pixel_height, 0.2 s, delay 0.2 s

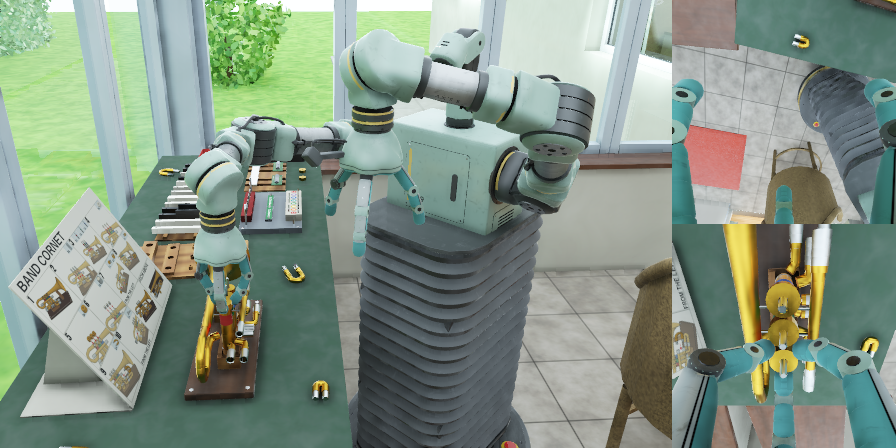R -202 575 895, -1 100 0, 89 1 -45, 21, tips 0 -18 146, 14 9 147, -18 10 147. L 53 374 799, 0 100 0, -73 0 69, 142, tips 0 82 147, 71 -41 147, -71 -41 147. Base. Camera 735, 0 43 90, 100 0 0

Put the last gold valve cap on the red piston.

R224300158500500500511t500494500i506504500m495503500 L369222361500500500500 B500500500
